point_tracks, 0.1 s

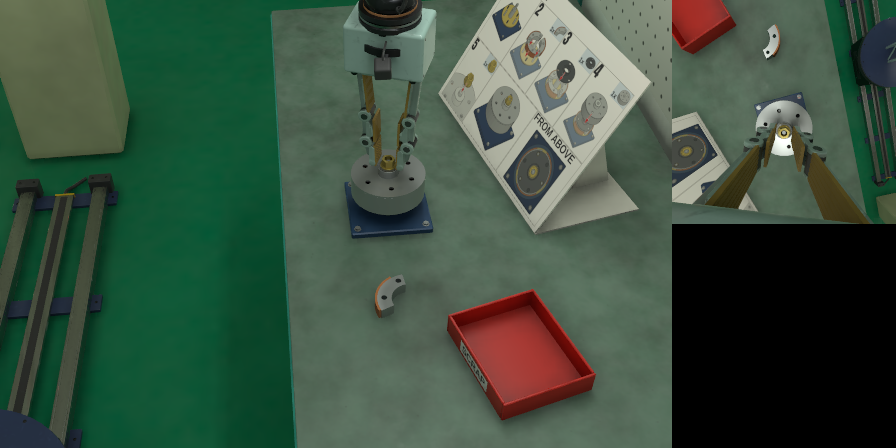R 84 -118 1402, 3 73 68, -95 -19 25, 31. Camera 999, -3 -73 -68
0: (388.3, 87.0, 1.319)
1: (403.0, 152.2, 1.395)
2: (372.2, 146.8, 1.408)

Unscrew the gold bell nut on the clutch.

0: (387.9, 86.9, 1.320)
1: (400.3, 155.5, 1.390)
2: (374.5, 143.6, 1.414)
